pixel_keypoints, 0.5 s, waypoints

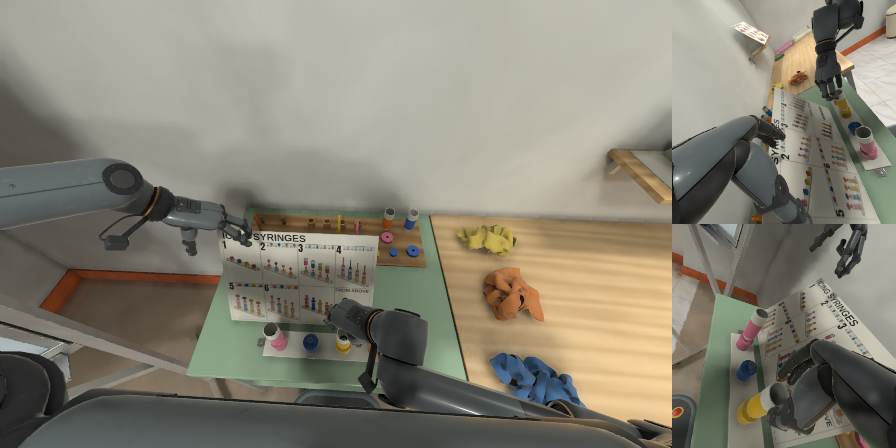R 20 256 593, 0 62 78, -75 -52 41, 42, tips 16 17 124, 26 75 125, 6 76 124, -13 41 62. L -260 46 560, 0 61 79, -96 23 -18, 96, tips 17 12 122, 29 -106 123, 6 -107 125, -13 -40 66. Base. Camera 785, 0 -62 -79

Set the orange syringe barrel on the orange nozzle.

R552604506556649502532620507t500498500i500502500m500501500r500499505 L361477499357539500410520499t500500500i500500500m500500500r500500500 B500500500
